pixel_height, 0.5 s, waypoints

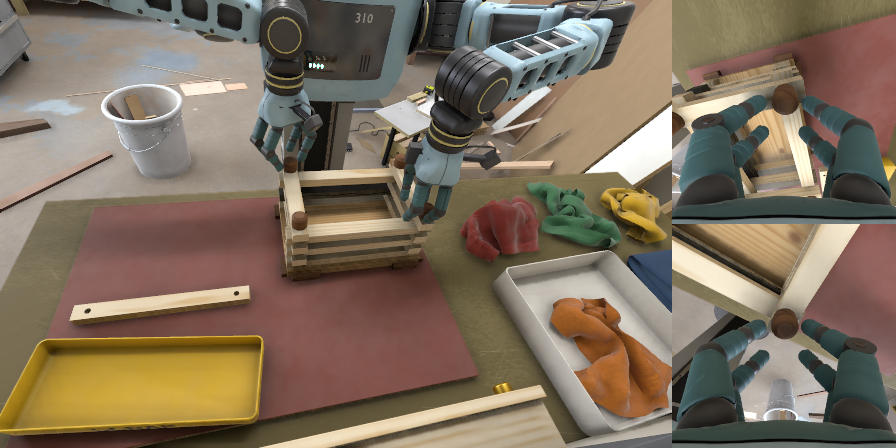R -52 387 493, 0 100 0, -76 0 -65, 33, tips 19 -25 131, 19 25 131, -19 24 131, -19 -24 131. L 191 387 388, 0 100 0, -4 0 -100, 33, tips 18 25 131, 19 -25 131, -19 -24 131, -19 24 131. Base. Camera 551, 9 76 65, 99 -12 0

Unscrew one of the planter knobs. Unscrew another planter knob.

R296154164500640500499i500501500m500500500r500500500 L422198163500639500499t500500500i500500500m500500499r500500500 B500500500
